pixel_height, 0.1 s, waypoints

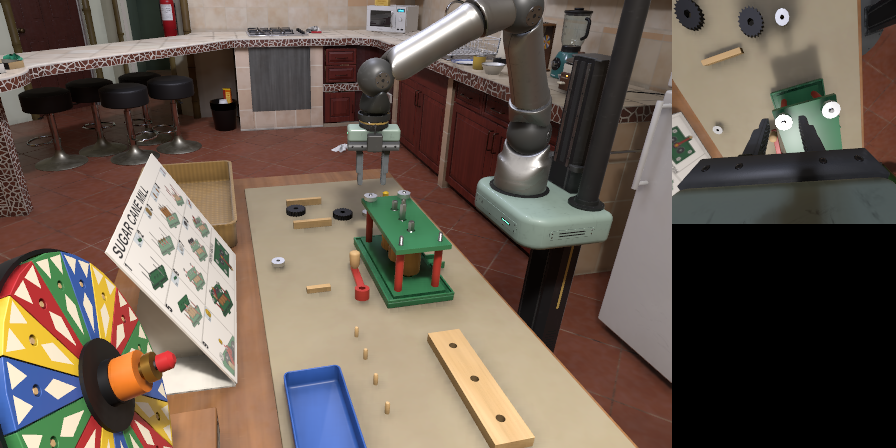R 83 405 1042, 0 100 0, 100 0 2, 41. Base. Camera 592, 0 45 90, 100 -1 0

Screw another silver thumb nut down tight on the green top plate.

R369185131500385500503 B500500500
